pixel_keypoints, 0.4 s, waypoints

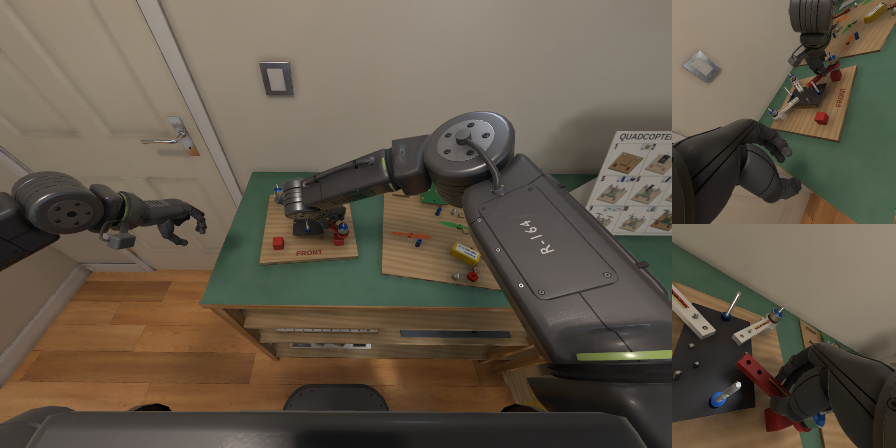R -19 -3 639, 4 64 76, 57 -64 51, 14, tips 12 27 104, 19 53 105, 5 53 104, -8 36 47, -18 35 43. L -316 24 490, 0 64 77, -50 66 -55, 27, tips 12 -20 104, 20 -59 105, 6 -59 105, -8 -33 55, -18 -32 50. Base. Head 0 50. Camera 564, 0 -64 -77

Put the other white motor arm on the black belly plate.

R489451505490502510495496498t500511497i500495498m500494497r500499500l500500500 L322454500347525504364506496t500500500i500500501m500500500r500500499l500500500 B500500500
